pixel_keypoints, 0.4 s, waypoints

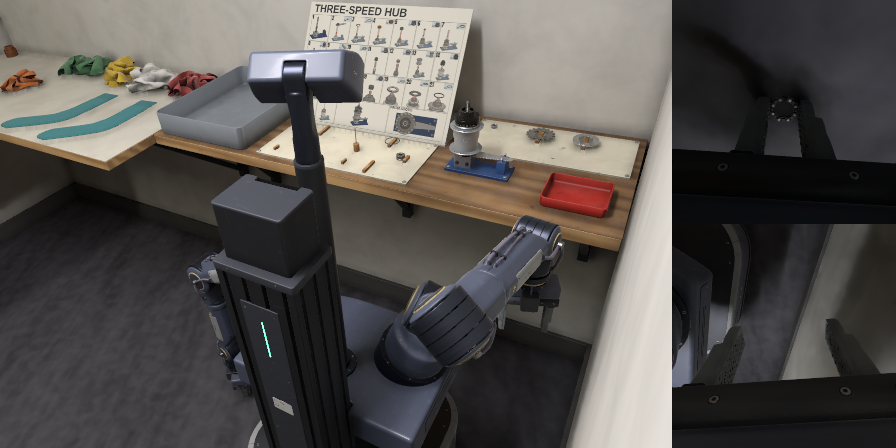R 383 204 1077, 10 81 58, 98 3 -21, 72. L -310 571 1810, 9 81 58, 8 58 -81, 25. Base. Camera 1501, -9 -81 -58

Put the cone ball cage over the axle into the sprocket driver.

R691582500 L403710499409750501410738497 B500500500
